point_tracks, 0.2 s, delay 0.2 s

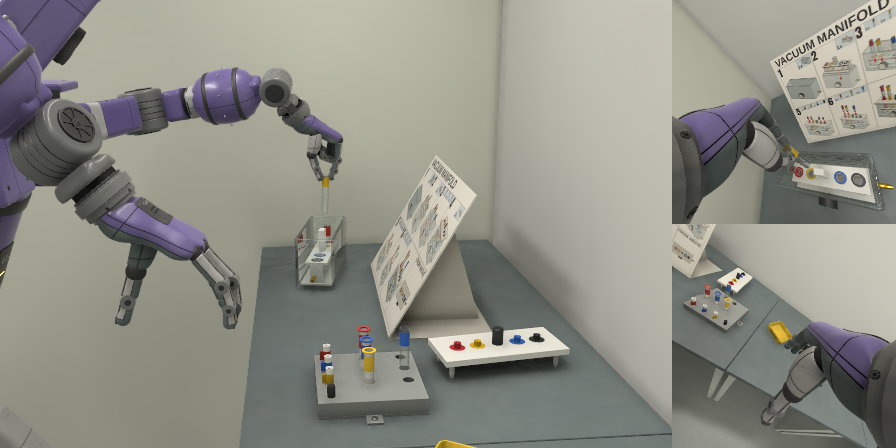R -176 99 792, 2 97 26, 100 -3 5, 96, tips 15 -12 123, 21 106 124, 4 106 125, -13 107 122. L -22 -111 1594, 2 97 25, -93 11 -36, 4, tips 16 -33 124, 16 -58 126, 7 -45 63, -10 -43 56. Base. Camera 537, -2 -97 -26
0: (167.9, 207.0, 0.761)
1: (123.2, 314.1, 0.789)
2: (228.8, 310.1, 0.795)
3: (0.015, -0.012, 0.123)
4: (0.021, 0.106, 0.124)
5: (0.004, 0.106, 0.125)
6: (-0.013, 0.107, 0.122)
10: (324.1, 119.5, 1.564)
11: (320.3, 173.9, 1.590)
12: (330.2, 173.0, 1.599)
13: (0.016, -0.033, 0.124)
14: (0.016, -0.058, 0.126)
15: (0.007, -0.045, 0.063)
16: (-0.010, -0.043, 0.056)
base: (0.000, 0.000, 0.000)

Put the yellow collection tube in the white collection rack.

0: (168.1, 207.2, 0.761)
1: (123.4, 314.3, 0.789)
2: (229.0, 310.3, 0.795)
10: (322.8, 148.2, 1.601)
11: (319.9, 200.7, 1.629)
12: (328.0, 199.8, 1.636)
13: (0.017, -0.043, 0.121)
14: (0.017, -0.048, 0.123)
